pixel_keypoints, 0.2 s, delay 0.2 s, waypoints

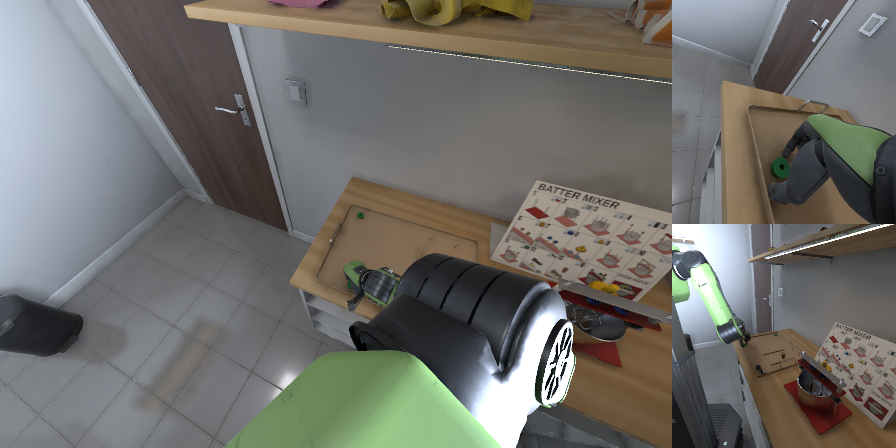R 54 202 752, 0 61 79, -43 -72 55, 26, tips 15 18 124, 15 75 125, 7 43 74, -10 40 66. Base. Head -41 53. Camera 739, 0 -61 -80

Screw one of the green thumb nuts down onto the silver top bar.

R517564500517595504513581496t500507500i500494500m500500500r500500501 B500500501 E500500
